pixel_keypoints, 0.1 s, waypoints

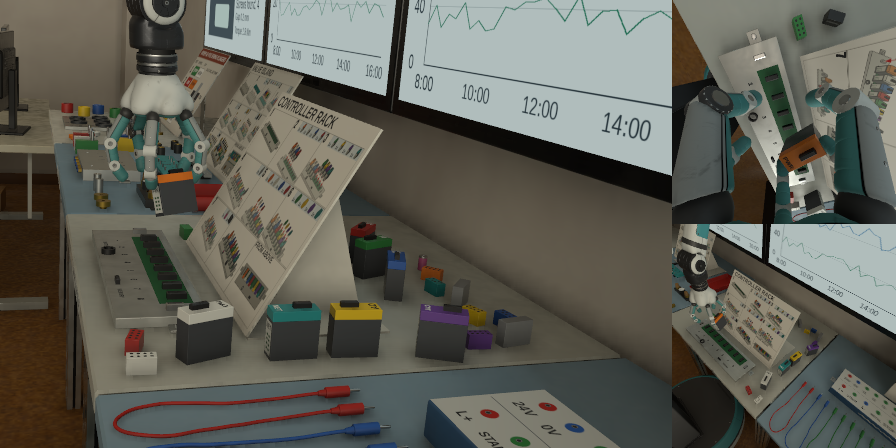R -272 -82 1237, -5 95 29, 64 26 -73, 93, tips 0 -53 147, 50 -17 147, 34 43 147, -34 44 147, -51 -16 147. Base. Camera 1160, 9 -97 -24

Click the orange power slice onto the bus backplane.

R314325541304407552315448560t500500500i500500500m475496496r525496496l500500500 B500500500
